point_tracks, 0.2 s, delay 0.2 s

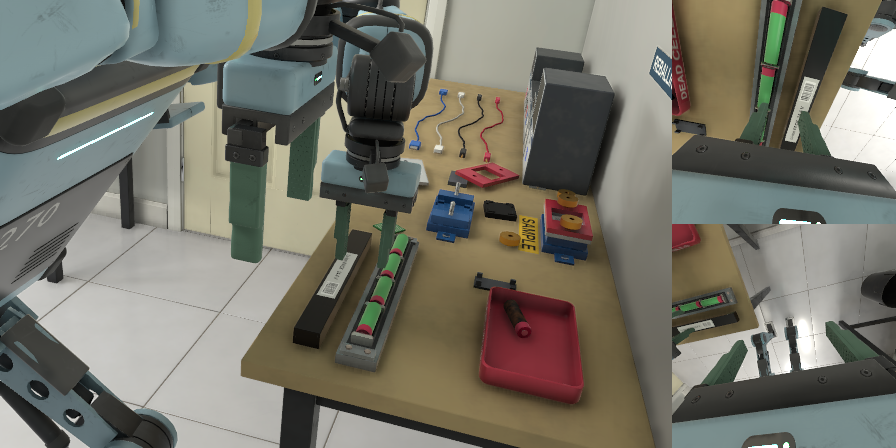R -46 -10 507, -9 90 43, -26 39 -88, 110. L 33 36 825, -8 90 42, -96 -18 20, 43. Base. Camera 446, 9 -90 -42
0: (285.2, 52.6, 0.456)
1: (300.9, 181.6, 0.564)
2: (243.5, 245.5, 0.449)
10: (371.6, 161.3, 0.774)
11: (337.2, 246.8, 0.831)
12: (385.9, 256.4, 0.818)
base: (0.000, 0.000, 0.000)

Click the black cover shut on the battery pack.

0: (285.1, 52.5, 0.456)
1: (300.8, 181.6, 0.565)
2: (243.5, 245.3, 0.450)
10: (350.6, 154.8, 0.794)
11: (318.3, 238.7, 0.851)
12: (365.6, 247.9, 0.838)
